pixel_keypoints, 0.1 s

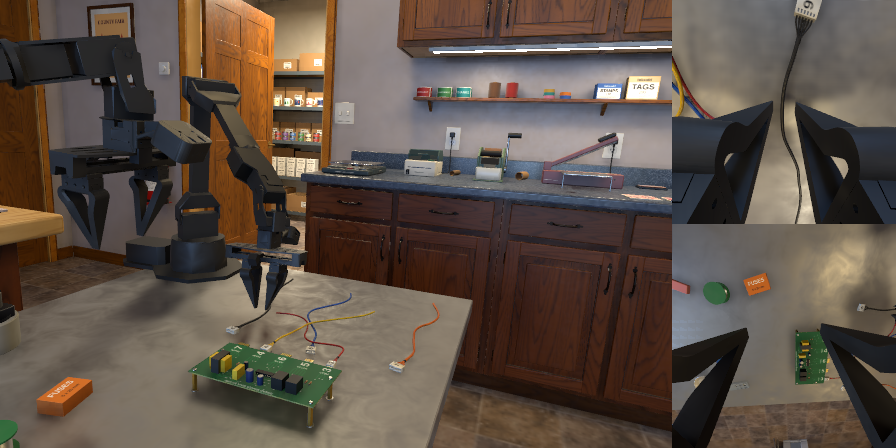R -259 11 543, -10 96 25, 36 -20 91, 66. L -137 145 835, -8 99 7, -95 -10 30, 20. Camera 339, 4 -98 -20

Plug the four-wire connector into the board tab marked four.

R284362500256525500312501500 L431524503417617503436622503
